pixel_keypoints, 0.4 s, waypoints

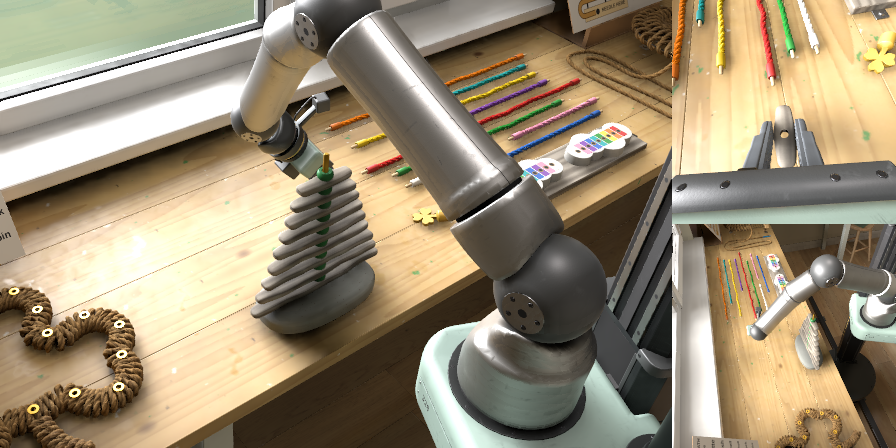R -9 -89 1362, 53 35 78, 53 58 -62, 24. Base. Camera 1617, 7 -76 -65

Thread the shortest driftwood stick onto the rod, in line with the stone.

R444356420482398422488407432 B500500500
